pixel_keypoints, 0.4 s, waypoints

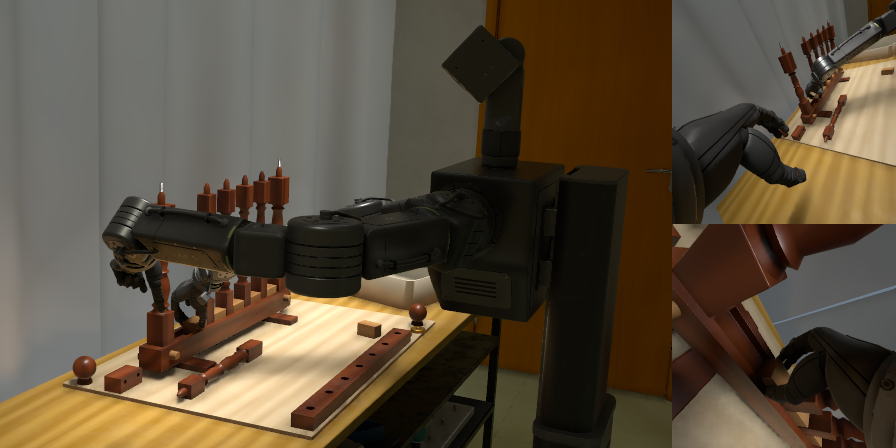R -306 205 1899, 7 83 55, -92 -16 36, 30, tips 13 15 105, 20 58 105, 5 58 106, -9 36 47, -18 35 43. L -284 110 1395, 13 84 52, 45 42 -79, 54, tips 13 -6 105, 20 -72 106, 5 -72 105, -8 -34 55, -18 -33 50. Base. Camera 658, 4 -98 -19

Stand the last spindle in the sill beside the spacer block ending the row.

R351558490376631488346621493t500489500i500515500m500515499r500499507l501498506 L299507500326622499311586501t500500500i500500500m500500500r500500500l500500500 B500500500
